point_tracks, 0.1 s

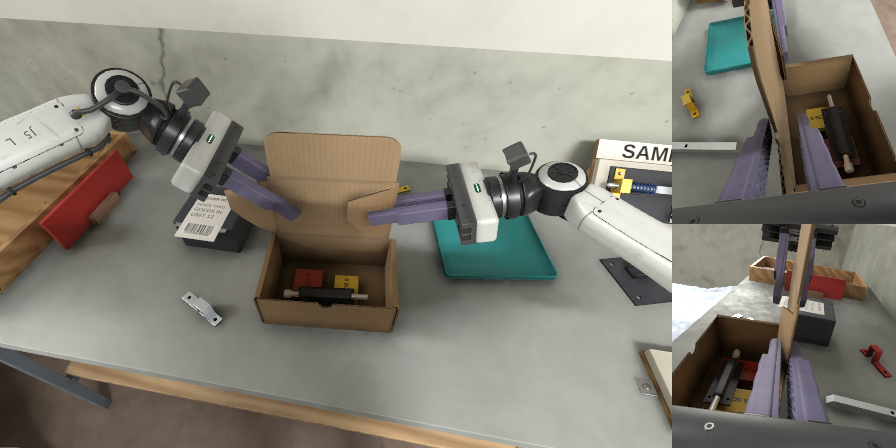R 64 -16 527, -96 13 24, 6 -74 66, 7. L -69 -33 525, 77 47 44, -8 75 -66, 28. Base. Head 4 48. Camera 1353, 0 -66 -75
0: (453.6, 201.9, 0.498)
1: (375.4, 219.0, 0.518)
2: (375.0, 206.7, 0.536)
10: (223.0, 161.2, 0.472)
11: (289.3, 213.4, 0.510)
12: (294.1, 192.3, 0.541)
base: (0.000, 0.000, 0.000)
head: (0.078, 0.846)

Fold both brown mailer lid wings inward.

0: (453.7, 202.1, 0.498)
1: (375.3, 217.1, 0.520)
2: (375.2, 208.1, 0.534)
10: (223.0, 161.0, 0.472)
11: (289.1, 213.6, 0.509)
12: (294.2, 191.7, 0.542)
